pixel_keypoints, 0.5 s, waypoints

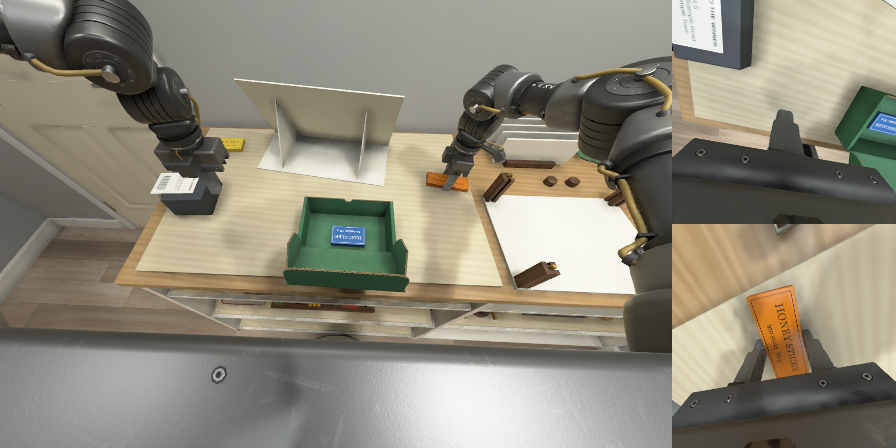R 349 -138 745, 0 54 84, -24 82 -53, 49. L -273 -82 536, 0 54 84, 100 3 -2, 0. Base. Head 2 57. Camera 581, 0 -54 -84

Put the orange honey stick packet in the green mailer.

R632365409613407420613429423 L351380500384445500374444500 B500500500
